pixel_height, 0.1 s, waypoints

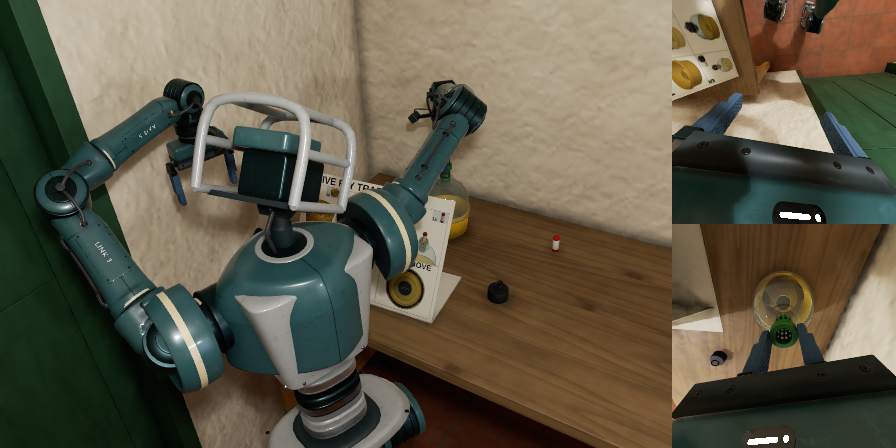R 210 855 1501, 1 100 1, 23 -1 97, 36. L -343 649 1131, 0 100 0, -81 0 -59, 110. Base. Camera 1071, -6 56 83, 99 11 0

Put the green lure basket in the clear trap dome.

R444168201500499501488 L207187422 B500500500
